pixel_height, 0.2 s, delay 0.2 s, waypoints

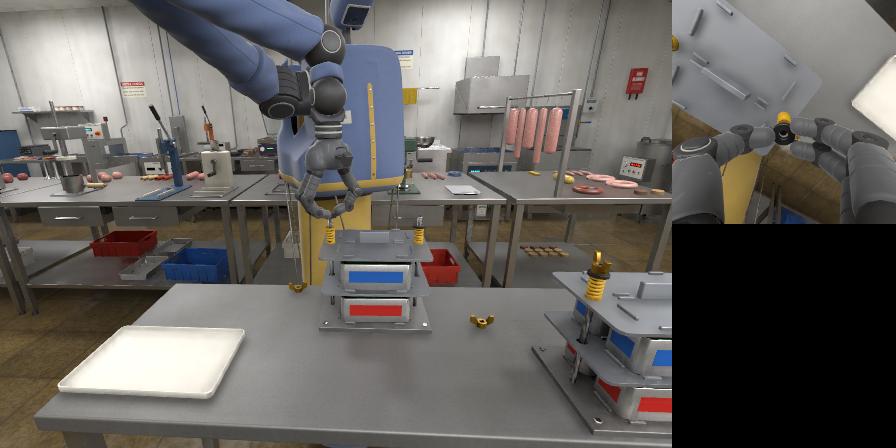R -19 230 764, -1 100 1, -89 -1 -46, 17, tips 0 -22 159, 15 16 160, -15 18 160. Base. Camera 485, -1 31 95, 100 2 0

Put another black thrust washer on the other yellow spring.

R329217247500500500486t500503498i500498499m500497498 B500500500
